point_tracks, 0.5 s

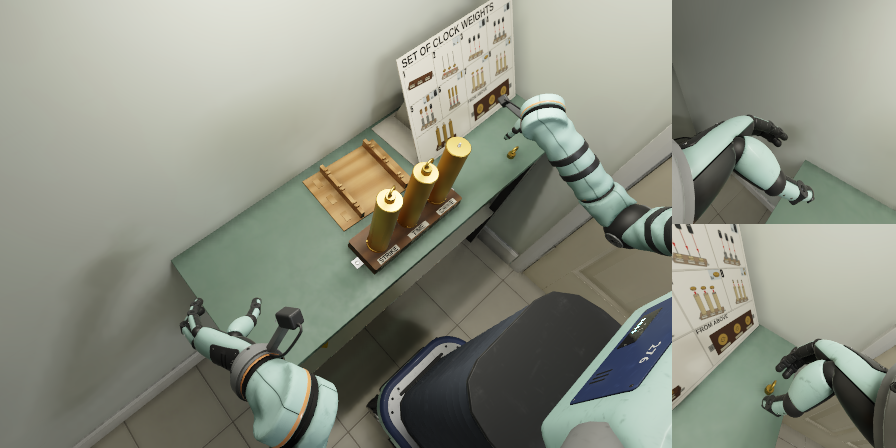R 436 -225 949, -20 23 95, 81 -51 29, 34, tips 13 16 105, 20 62 106, 5 63 105. L -153 116 548, -8 -39 92, 100 -7 6, 66, tips 13 0 105, 20 -79 106, 5 -79 105. Base. Camera 866, 2 -46 -89
0: (549.9, 105.4, 0.834)
1: (506.6, 135.8, 0.941)
2: (521.7, 125.9, 0.956)
3: (0.013, 0.016, 0.105)
4: (0.020, 0.062, 0.106)
5: (0.005, 0.063, 0.105)
10: (207.9, 367.7, 0.438)
11: (257.3, 303.0, 0.551)
12: (195.1, 307.9, 0.545)
13: (0.013, 0.000, 0.105)
14: (0.020, -0.079, 0.106)
15: (0.005, -0.079, 0.105)
base: (0.000, 0.000, 0.000)

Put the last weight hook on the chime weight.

0: (545.2, 106.3, 0.886)
1: (509.6, 138.0, 0.995)
2: (528.4, 133.4, 1.003)
10: (207.9, 367.8, 0.438)
11: (257.2, 303.1, 0.551)
12: (195.2, 307.9, 0.546)
13: (0.012, 0.000, 0.105)
